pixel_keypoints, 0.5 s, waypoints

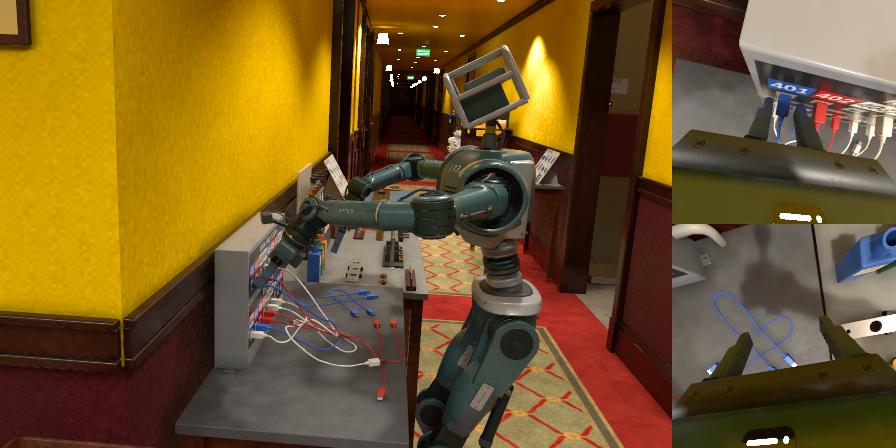R 0 71 2070, -37 90 22, 9 -20 98, 89. L -174 132 1474, -61 76 21, 9 -19 98, 29. Base. Camera 645, 4 -98 -20

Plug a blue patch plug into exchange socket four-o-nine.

R513481500499533514499528486 L456525500428578500423587500 B500500500
